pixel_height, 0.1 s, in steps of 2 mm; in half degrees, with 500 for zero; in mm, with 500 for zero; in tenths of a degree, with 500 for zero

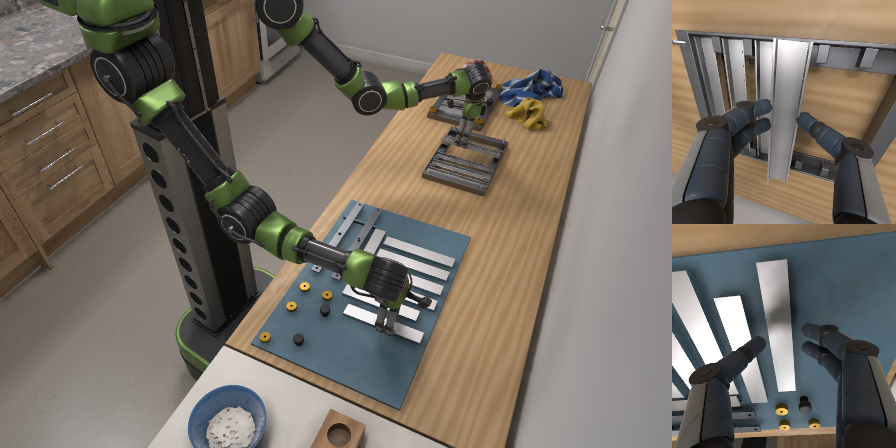R 129 989 705, 0 100 0, -44 0 -90, 39, tips 0 -29 145, 12 27 147, -12 27 147. L 430 978 1422, -13 97 -22, 45 25 86, 27, tips 0 23 144, 12 -21 146, -12 -21 146. Base. Camera 1904, 0 69 72, 100 0 0

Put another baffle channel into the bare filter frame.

R390318457500500500501i500499500m500500500 L463142457504500497485t500485495i500513496m500511497 B500500500
